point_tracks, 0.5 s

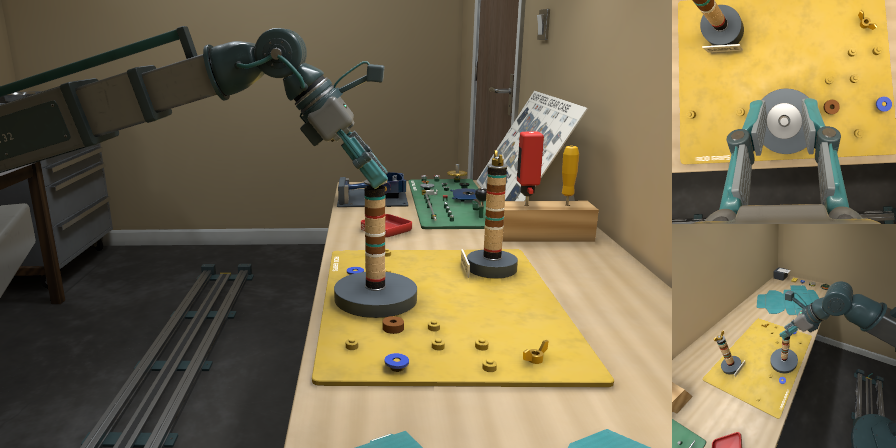R 61 -78 909, 62 76 19, -7 30 -95, 33. Base. Camera 424, -3 -95 -30
0: (326.1, 110.3, 0.886)
1: (374.8, 168.6, 0.934)
2: (374.5, 176.0, 0.884)
base: (0.000, 0.000, 0.000)

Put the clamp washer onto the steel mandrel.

0: (326.2, 112.8, 0.887)
1: (374.8, 170.1, 0.941)
2: (374.5, 179.3, 0.880)
